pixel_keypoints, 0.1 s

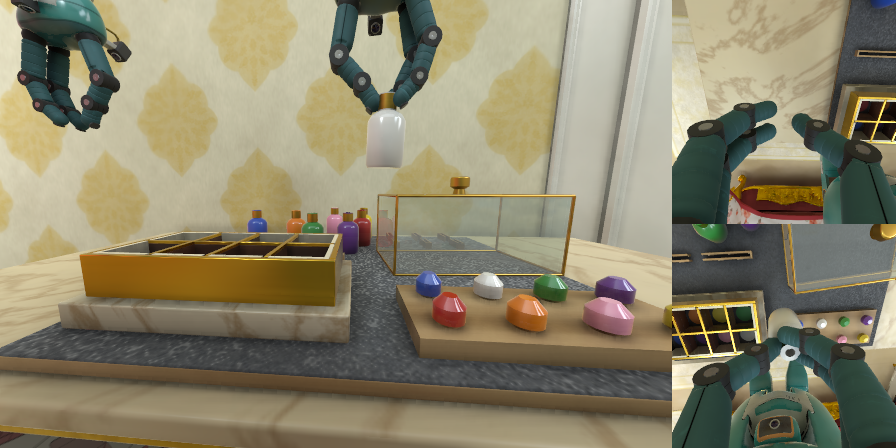R 48 -132 232, 6 99 13, 99 -5 -9, 2, tips 0 -10 145, 12 3 145, -12 16 147. L -341 -144 298, 1 99 14, 100 1 -10, 13, tips 0 16 146, 12 -14 147, -12 -14 147. Base. Head 5 8. Camera 919, 0 -99 -14

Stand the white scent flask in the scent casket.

R502122388501326395520324396t500511495i500500501m500484493 L228187501i500500500m500500500 B500500500 E499500
